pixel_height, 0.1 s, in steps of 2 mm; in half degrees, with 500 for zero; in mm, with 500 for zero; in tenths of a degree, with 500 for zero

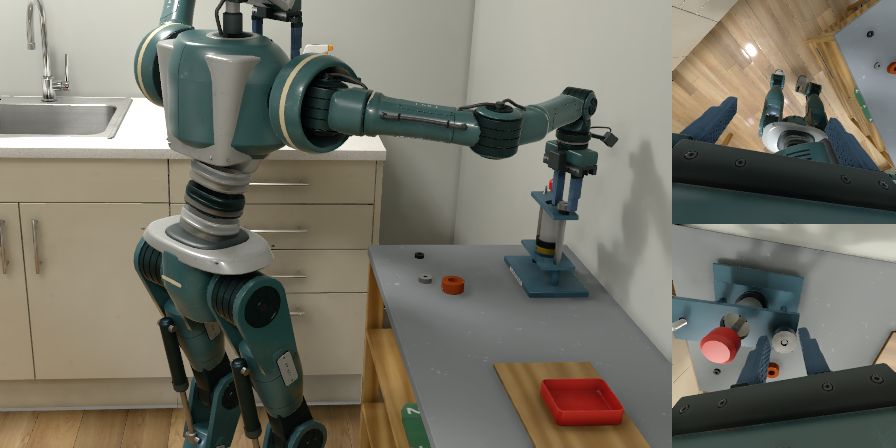R 497 603 1755, 1 100 -1, 45 -1 -89, 36. L -119 356 1991, 0 100 0, 72 0 -69, 110. Base. Camera 1626, 1 36 93, 100 -4 0

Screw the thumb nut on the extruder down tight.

R564201512500476500500 L275051635 B500500500
